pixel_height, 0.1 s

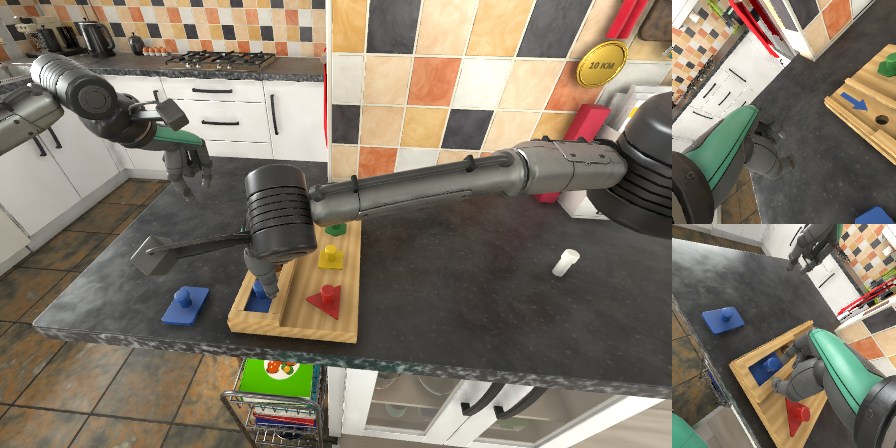R -99 334 272, 0 100 0, -40 -1 92, 15, tips 15 26 124, 15 68 125, 6 44 74, -10 40 65, -22 39 59. L -251 280 439, -1 100 1, -25 1 -97, 17, tips 15 -24 124, 15 -69 125, 7 -43 74, -10 -41 66, -21 -39 59. Base. Camera 415, 1 64 77, 100 -1 0

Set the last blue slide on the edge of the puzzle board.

R266276087500500500501t500501500i500499500m500500500r500500500l501500501 L197187136500500500501t500500500i500500500m500500499l500500500 B500500500
